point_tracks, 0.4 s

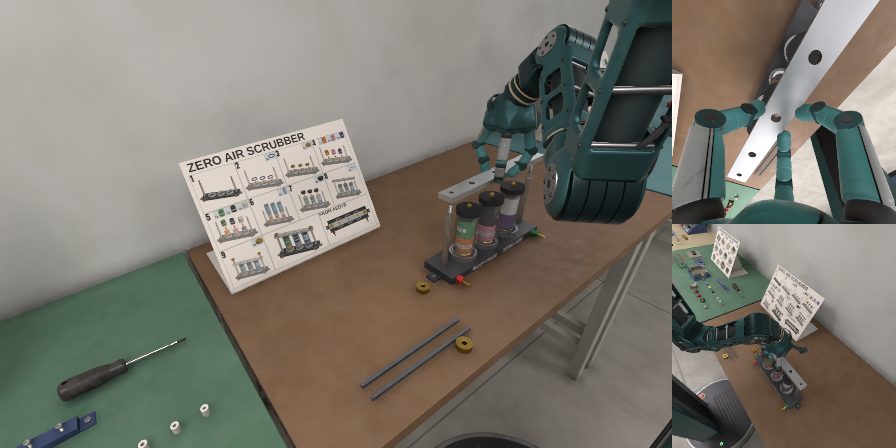R 340 -107 744, 8 84 54, 56 41 -72, 37, tips 0 -33 153, 21 12 150, -21 12 150. Base. Camera 1336, -8 -84 -53
0: (510.0, 113.1, 0.679)
1: (487.2, 167.2, 0.764)
2: (512.0, 175.7, 0.723)
3: (0.000, -0.033, 0.153)
4: (0.021, 0.012, 0.150)
5: (-0.021, 0.012, 0.150)
base: (0.000, 0.000, 0.000)

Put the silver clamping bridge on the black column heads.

0: (510.7, 115.4, 0.679)
1: (490.5, 170.0, 0.760)
2: (508.7, 176.6, 0.729)
3: (0.000, -0.017, 0.147)
4: (0.012, 0.007, 0.146)
5: (-0.012, 0.007, 0.146)
